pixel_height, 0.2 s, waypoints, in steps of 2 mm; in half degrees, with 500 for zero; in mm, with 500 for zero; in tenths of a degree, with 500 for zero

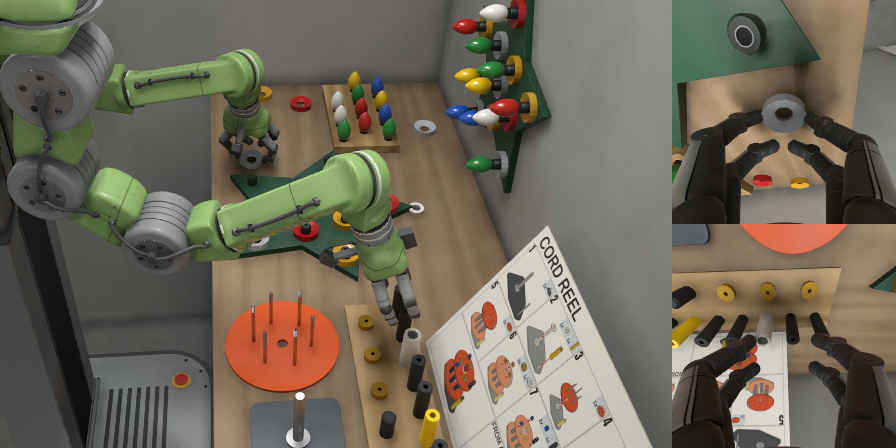R 151 907 833, 34 94 4, -12 0 99, 61, tips 18 -38 147, 18 38 147, -18 38 147, -18 -38 146. L -117 1009 1329, 6 94 34, -98 0 20, 43, tips 18 29 146, 18 -30 146, -18 -13 142, -18 13 142. Base. Camera 1879, 4 67 74, 100 -6 0

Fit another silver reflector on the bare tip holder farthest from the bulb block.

R397295486500500500501t500500500i500500500m500500500r500500500 L253144449500511500485t500494499i500509499m500492503r500508503 B500500500
